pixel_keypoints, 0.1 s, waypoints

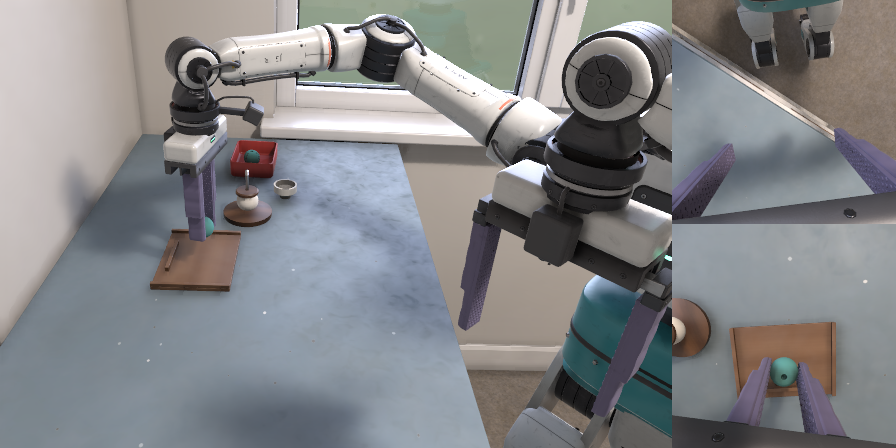R -212 3 922, -6 86 51, -18 50 -85, 33. L 180 118 530, -6 86 51, 68 41 -61, 128. Base. Camera 555, 6 -86 -51

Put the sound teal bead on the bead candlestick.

R364335475371440462366449492 L729526501 B501500500
